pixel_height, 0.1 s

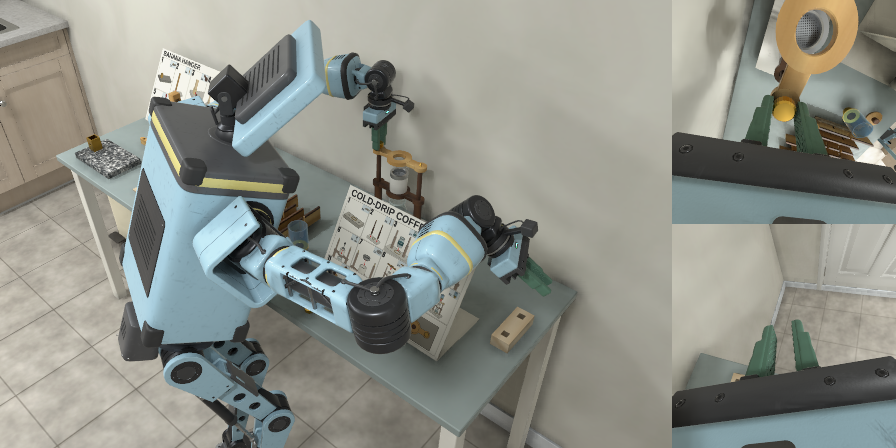R 393 856 894, 73 64 -25, -33 0 -95, 19. L 103 915 1566, 0 100 -1, -55 0 -84, 25. Base. Camera 1207, -2 61 79, 100 3 0

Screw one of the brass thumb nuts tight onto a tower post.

R543284351 L378142291500550500493 B500500500
